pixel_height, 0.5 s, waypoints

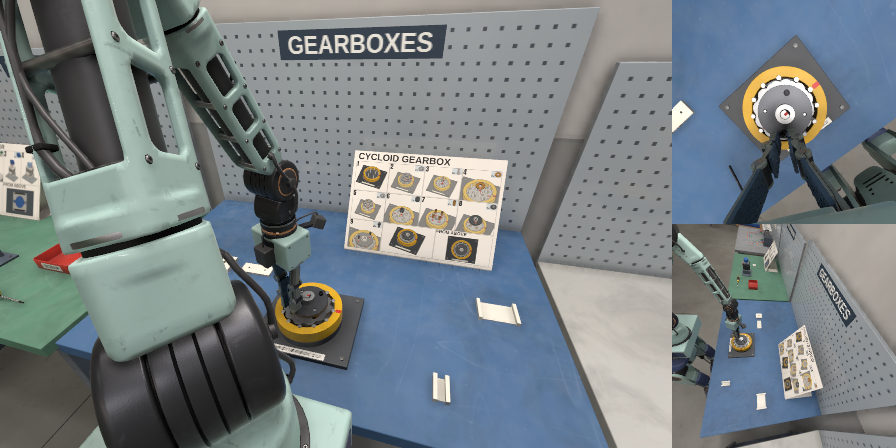R -111 484 457, 0 100 0, 77 0 -64, 14. Base. Camera 584, -2 54 84, 100 3 0

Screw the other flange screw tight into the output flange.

R290299100500513500486 B500500500
